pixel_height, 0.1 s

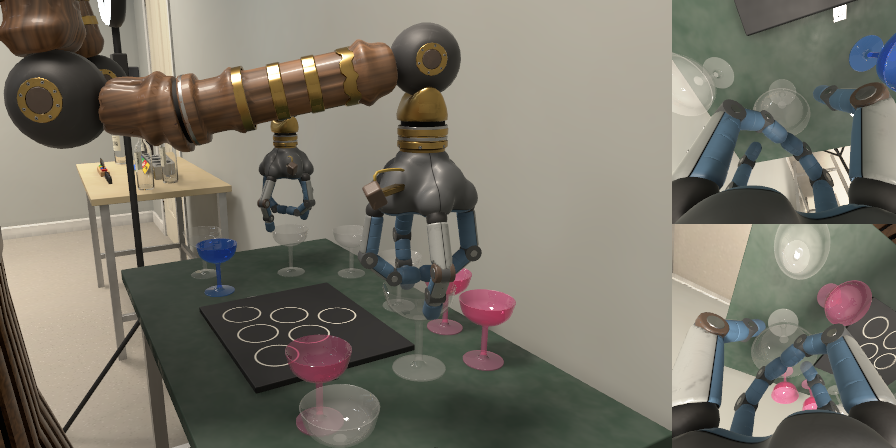R 103 267 662, 1 100 -1, -17 1 99, 82, tips 0 -49 178, 8 0 149, -1 53 180, -8 0 148. L -124 345 1341, 0 100 0, -54 0 -84, 115, tips 0 68 179, 8 0 148, 0 -67 179, -8 0 149. Base. Camera 486, 0 26 97, 100 1 0

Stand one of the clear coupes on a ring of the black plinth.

R393261247501502501485t500510497i492500493m500487497r506500494 L287218141500500500499t500500500i493500494m500500500r508500494 B500500500
